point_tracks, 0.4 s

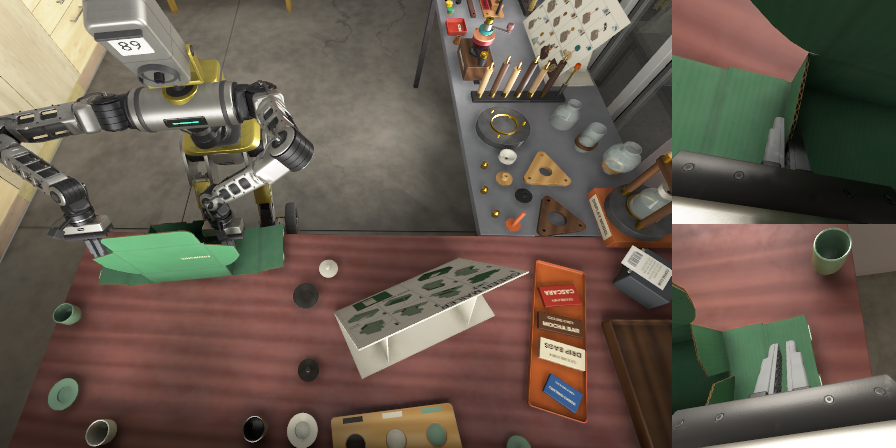R -686 93 1015, 8 85 52, -99 10 -2, 8. L -325 95 1081, 6 81 58, -100 9 -2, 2. Base. Camera 1014, -3 -46 -89
0: (82.4, 219.8, 0.953)
1: (105.7, 254.4, 1.016)
2: (96.1, 255.4, 1.015)
10: (221.1, 222.3, 1.011)
11: (227.3, 253.9, 1.081)
12: (234.5, 253.2, 1.081)
base: (0.000, 0.000, 0.000)

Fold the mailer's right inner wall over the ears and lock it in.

0: (73.3, 234.3, 0.986)
1: (96.2, 265.7, 1.053)
2: (89.6, 266.4, 1.053)
10: (222.0, 222.8, 1.017)
11: (228.4, 254.3, 1.086)
12: (234.8, 253.7, 1.086)
